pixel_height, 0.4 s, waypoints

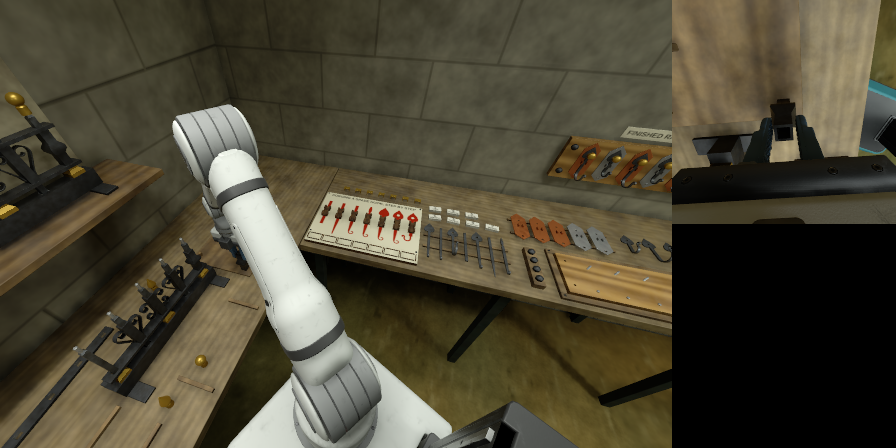R -319 689 559, 0 100 0, 96 0 -28, 26. Base. Camera 774, 0 70 72, 100 0 0

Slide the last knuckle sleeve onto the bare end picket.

R239253087500500500474 B500500500
